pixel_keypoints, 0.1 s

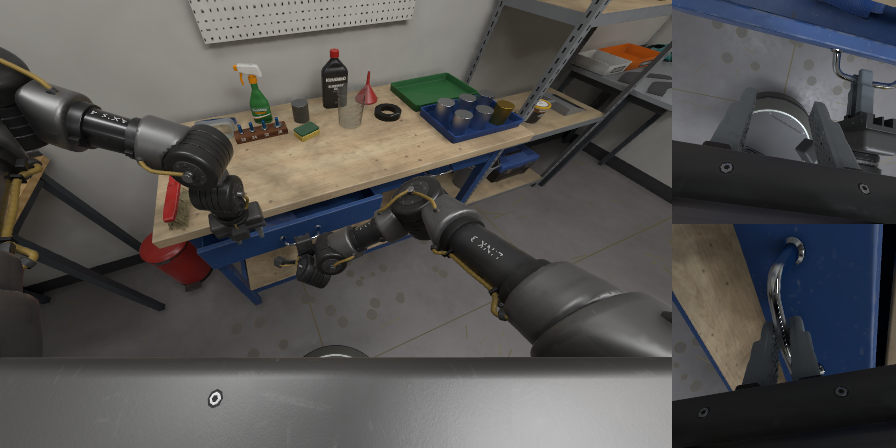R -118 61 773, -29 -30 91, -19 -91 -37, 12. L -234 33 608, -6 44 90, 93 -30 21, 50. Base. Head 0 54. Camera 1460, 0 -58 -81

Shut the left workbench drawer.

R466527540461512532460505538 L398485502426511501400522501 B500500500 E501500
